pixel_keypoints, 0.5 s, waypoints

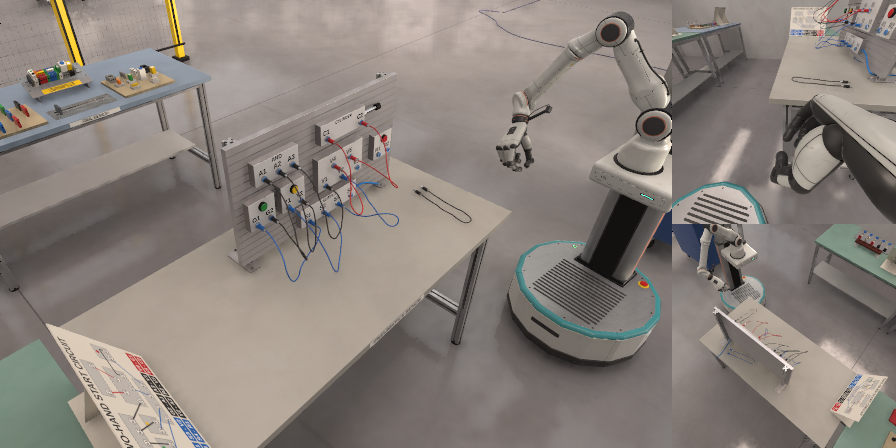R 759 -218 1958, 32 93 17, -81 36 -46, 10, tips 25 44 155, 25 90 157, 9 62 105, -14 57 94, -30 55 85. Base. Camera 1093, 1 -78 -63

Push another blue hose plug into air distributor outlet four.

R677376500686418499684419501t500500500i500500500m500500500r500500500l500500499 B456409563
